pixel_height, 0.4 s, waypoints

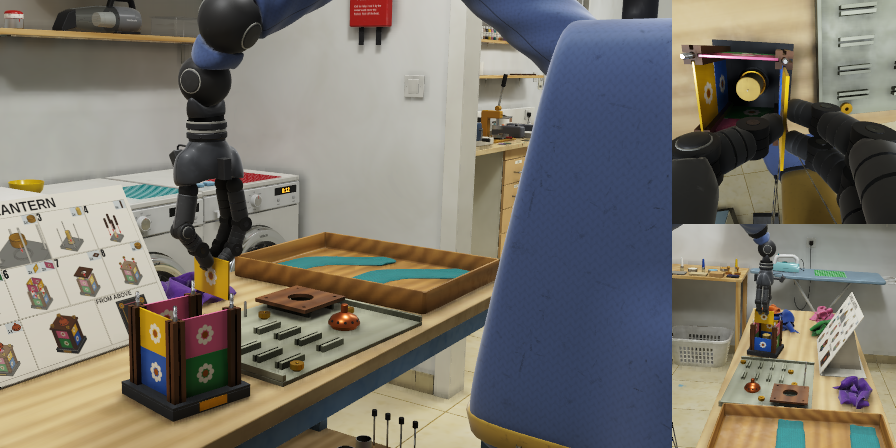R -185 290 1241, 2 100 3, 72 -4 69, 0, tips 0 -10 176, 15 10 178, -15 10 178. Camera 506, 0 19 98, 100 -2 0

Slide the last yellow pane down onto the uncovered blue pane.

R211260205500500500501t500514494i500490495m500489495
